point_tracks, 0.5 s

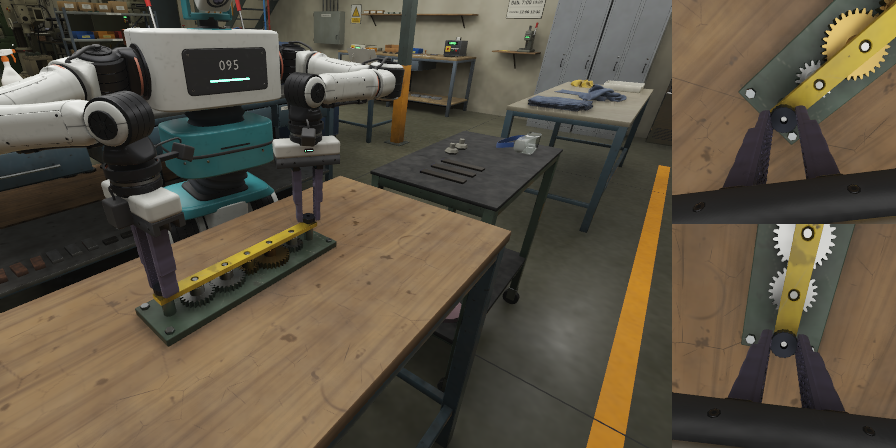R -276 95 588, -2 88 48, 80 30 -53, 27. L -61 -21 810, -1 88 47, -96 12 -24, 27. Base. Camera 443, 2 -88 -48
0: (144.9, 215.5, 0.531)
1: (154.3, 276.8, 0.601)
2: (170.5, 288.1, 0.576)
10: (305.8, 161.0, 0.753)
11: (296.5, 214.6, 0.804)
12: (317.6, 212.2, 0.815)
base: (0.000, 0.000, 0.000)

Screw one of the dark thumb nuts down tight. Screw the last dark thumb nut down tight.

0: (144.9, 214.9, 0.531)
1: (168.3, 274.5, 0.605)
2: (155.4, 289.7, 0.570)
10: (305.9, 160.6, 0.752)
11: (301.4, 210.1, 0.822)
12: (313.1, 216.1, 0.797)
